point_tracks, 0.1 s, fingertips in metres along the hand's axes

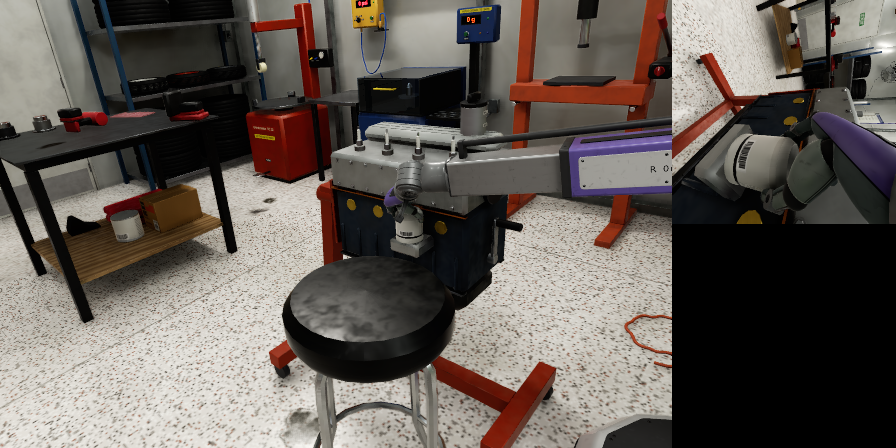R 201 -23 1264, 54 49 69, -68 -23 70, 68, tips 14 6 123, 25 88 123, 6 89 123, -8 29 69, -17 30 59. Camera 1300, -9 -91 -40
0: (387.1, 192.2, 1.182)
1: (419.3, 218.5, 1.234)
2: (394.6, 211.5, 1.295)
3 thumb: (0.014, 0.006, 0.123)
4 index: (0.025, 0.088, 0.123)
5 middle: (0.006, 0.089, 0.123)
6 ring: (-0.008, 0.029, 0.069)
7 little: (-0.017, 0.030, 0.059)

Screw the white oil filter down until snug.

0: (379.5, 189.7, 1.208)
1: (412.6, 219.2, 1.235)
2: (400.1, 210.7, 1.299)
3 thumb: (0.020, 0.051, 0.111)
4 index: (0.021, 0.062, 0.121)
5 middle: (0.006, 0.066, 0.119)
6 ring: (-0.008, 0.029, 0.065)
7 little: (-0.016, 0.031, 0.057)
